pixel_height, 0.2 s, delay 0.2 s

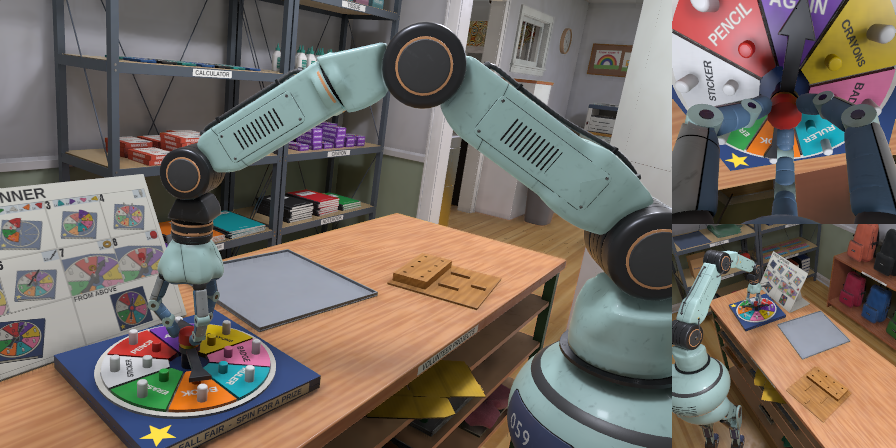R -186 415 779, 0 100 0, 100 0 4, 27, tips 0 -21 145, 20 10 146, -18 12 146. Base. Camera 502, 3 27 96, 100 -10 0

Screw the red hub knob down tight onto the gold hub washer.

R189329086500502500501t500498500i502501500m498501500 B500500500
